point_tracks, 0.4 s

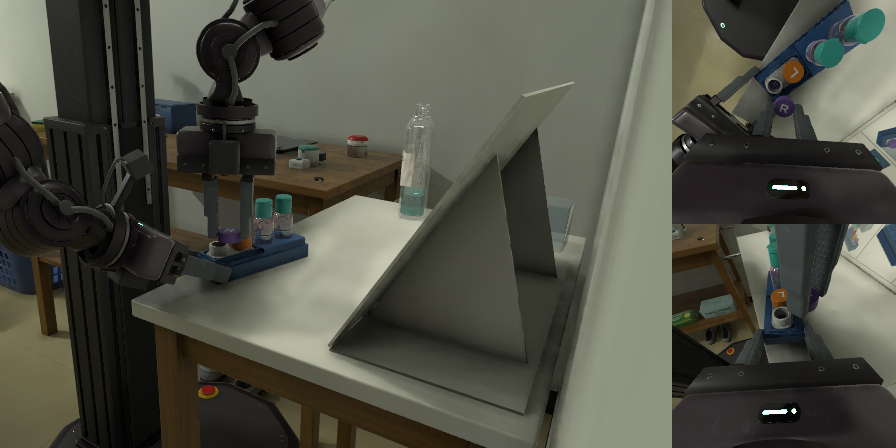R -168 53 678, 58 28 76, 72 25 -65, 57. L -132 5 653, -5 95 31, 100 3 8, 28. Base. Camera 289, 5 -95 -31
0: (121.0, 240.6, 0.587)
1: (187.9, 255.7, 0.703)
2: (221.7, 273.9, 0.653)
10: (227.2, 129.6, 0.616)
11: (247.8, 227.4, 0.655)
12: (208.7, 226.4, 0.651)
base: (0.000, 0.000, 0.000)

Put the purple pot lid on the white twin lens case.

0: (121.1, 240.9, 0.587)
1: (190.0, 257.1, 0.700)
2: (219.3, 273.1, 0.657)
10: (215.7, 133.3, 0.639)
11: (225.2, 227.2, 0.677)
12: (209.4, 226.7, 0.675)
